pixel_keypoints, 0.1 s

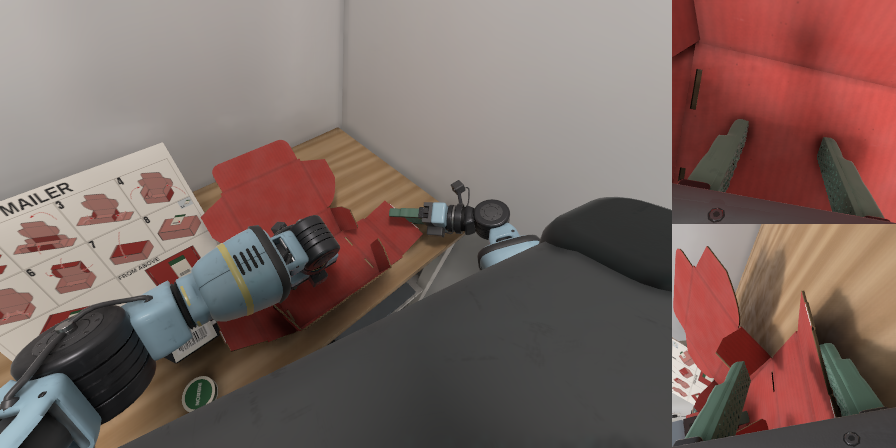R 160 -21 726, -86 -6 51, 49 20 85, 60. L -69 123 664, -15 44 89, 81 -46 36, 59. Base. Head -25 52. Camera 615, 0 -62 -79

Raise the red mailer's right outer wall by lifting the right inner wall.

R607494494552486497561494489 L473555517485567515454595512 B500500500 E500500
